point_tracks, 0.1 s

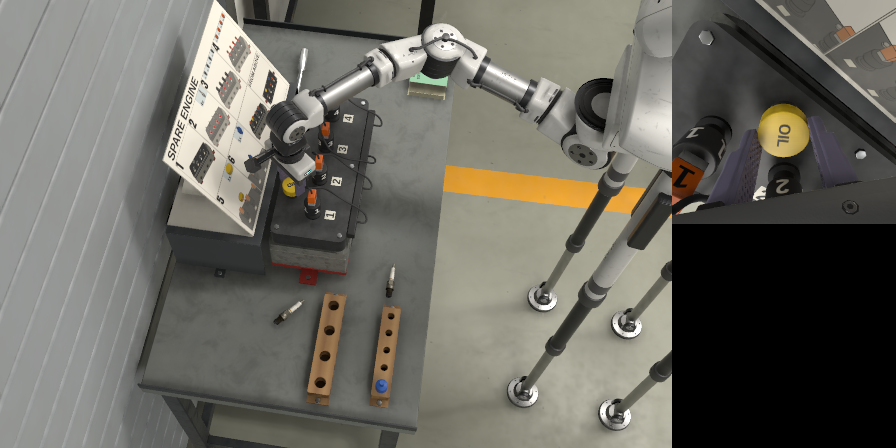R -96 -90 1743, 0 48 88, -68 -65 35, 41. Base. Camera 1681, 0 -48 -87
0: (288.4, 150.8, 1.638)
1: (300.2, 190.4, 1.732)
2: (282.0, 172.9, 1.754)
base: (0.000, 0.000, 0.000)

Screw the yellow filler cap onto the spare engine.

0: (287.9, 152.9, 1.644)
1: (298.2, 190.8, 1.740)
2: (283.0, 176.2, 1.758)
